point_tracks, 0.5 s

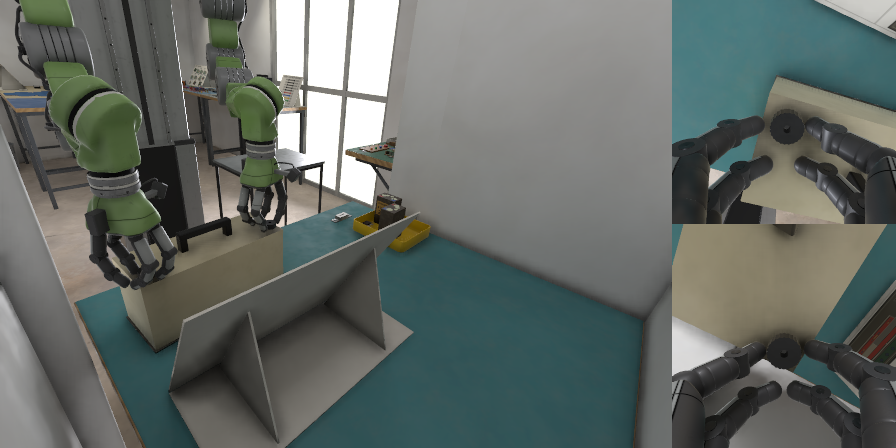R -323 85 524, -7 89 45, 98 15 -13, 31, tips 18 -22 146, 18 24 146, -18 10 142, -18 -10 142. L -165 -9 733, -7 89 45, -42 38 -82, 33, tips 19 25 146, 18 -24 146, -18 -17 144, -18 17 144. Base. Camera 494, 7 -89 -45
0: (121.1, 208.1, 0.470)
1: (123.8, 272.3, 0.527)
2: (151.6, 277.6, 0.520)
3: (0.018, -0.022, 0.146)
4: (0.018, 0.024, 0.146)
5: (-0.018, 0.010, 0.142)
6: (-0.018, -0.010, 0.142)
10: (261.0, 168.3, 0.679)
11: (255.6, 223.4, 0.711)
12: (269.7, 214.8, 0.754)
13: (0.019, 0.025, 0.146)
14: (0.018, -0.024, 0.146)
15: (-0.018, -0.017, 0.144)
16: (-0.018, 0.017, 0.144)
base: (0.000, 0.000, 0.000)

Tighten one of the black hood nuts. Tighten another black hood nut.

0: (137.2, 206.2, 0.478)
1: (136.3, 279.7, 0.512)
2: (165.9, 265.3, 0.552)
3: (0.018, -0.023, 0.146)
5: (-0.018, 0.023, 0.146)
6: (-0.018, -0.022, 0.146)
10: (260.9, 171.2, 0.661)
11: (269.2, 227.3, 0.699)
12: (256.4, 218.8, 0.731)
13: (0.019, 0.024, 0.146)
14: (0.018, -0.023, 0.146)
15: (-0.018, -0.023, 0.146)
16: (-0.018, 0.023, 0.146)
